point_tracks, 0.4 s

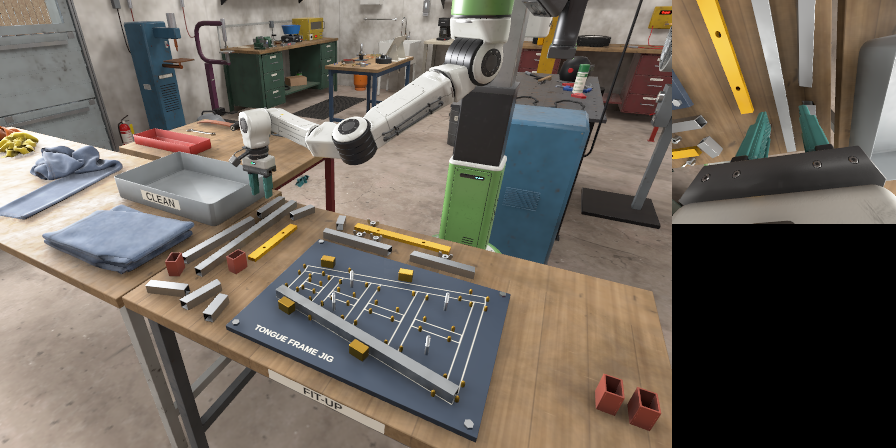R -238 -103 1250, 1 87 50, -88 -23 42, 42. Base. Camera 658, -1 -87 -50
0: (257.1, 155.6, 1.190)
1: (268.8, 193.0, 1.237)
2: (253.5, 189.2, 1.263)
base: (0.000, 0.000, 0.000)

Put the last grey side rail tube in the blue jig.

0: (253.5, 163.4, 1.180)
1: (265.5, 200.8, 1.227)
2: (250.1, 196.8, 1.253)
